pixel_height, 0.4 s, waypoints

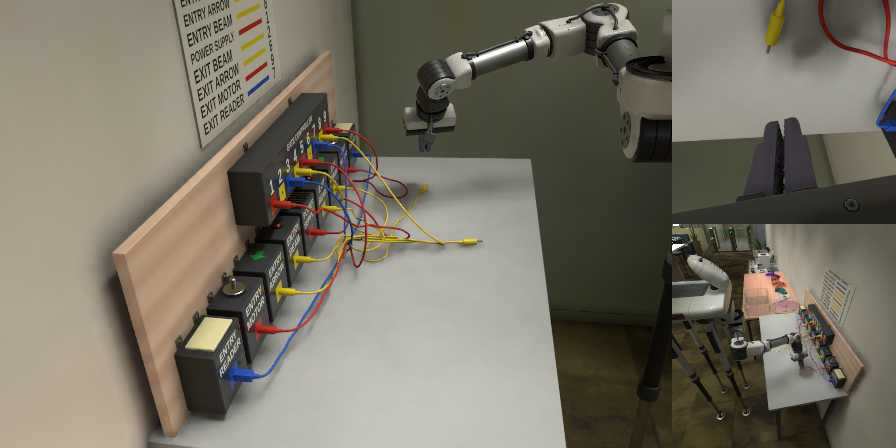R 173 535 1387, -4 85 52, -100 0 -8, 4. Base. Camera 643, -4 47 88, 100 8 0

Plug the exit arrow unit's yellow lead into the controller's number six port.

R436169062502543500524 B500500500
